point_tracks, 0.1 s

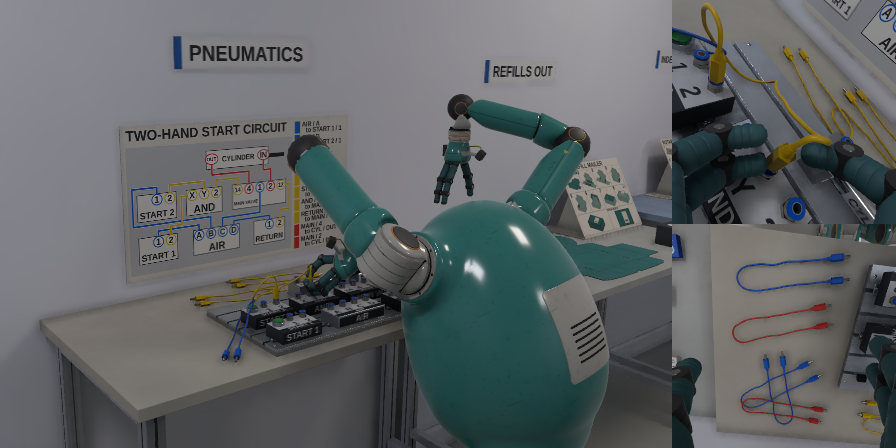R 326 -80 1973, -2 97 24, -66 16 -73, 126, tips 0 -75 146, 12 74 147, -12 74 147. L -72 140 1778, -85 43 31, 1 -56 83, 22, tips 0 20 129, 12 -19 131, -12 -19 130. Base. Camera 1489, 2 -97 -24
0: (457.5, 149.8, 1.944)
1: (468.9, 190.2, 2.026)
2: (439.9, 197.4, 1.919)
3: (0.000, -0.075, 0.146)
4: (0.012, 0.074, 0.147)
5: (-0.012, 0.074, 0.147)
10: (347.3, 260.0, 1.741)
11: (305.9, 274.9, 1.795)
12: (305.0, 285.7, 1.760)
13: (0.000, 0.020, 0.129)
14: (0.012, -0.019, 0.131)
15: (-0.012, -0.019, 0.130)
base: (0.000, 0.000, 0.000)

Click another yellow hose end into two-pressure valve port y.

0: (457.5, 149.8, 1.944)
1: (468.9, 190.3, 2.026)
2: (439.9, 197.4, 1.919)
10: (347.3, 260.1, 1.741)
11: (306.0, 275.4, 1.795)
12: (305.3, 286.1, 1.761)
